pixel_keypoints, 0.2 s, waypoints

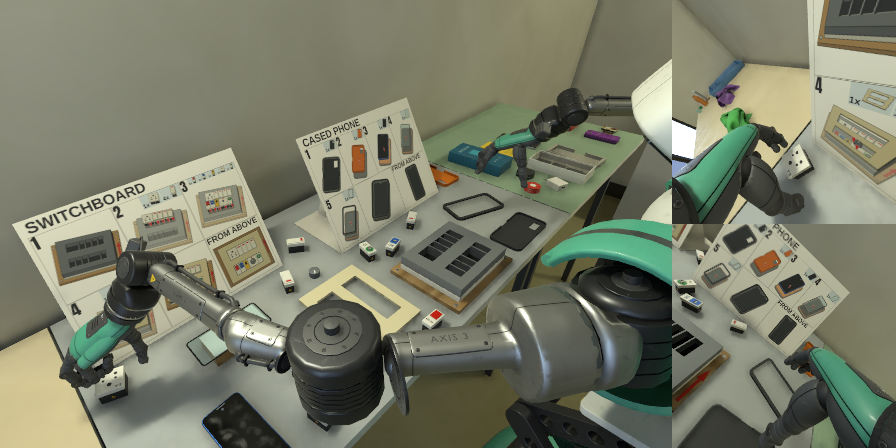R 420 -122 1001, 2 82 57, -74 -37 55, 96, tips 15 -12 123, 21 106 124, 4 106 125, -13 107 122, -28 104 102. L -371 240 661, 1 81 59, 91 -25 33, 70, tips 15 -4 124, 24 -89 125, 6 -90 125, -10 -41 66, -21 -39 59. Camera 633, -2 -82 -58

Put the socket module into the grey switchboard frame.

R674360500t500500500i500500500m500500500r500500500l500500500 L240647483297698493241726496t500500500m500500500r500500500l500500500
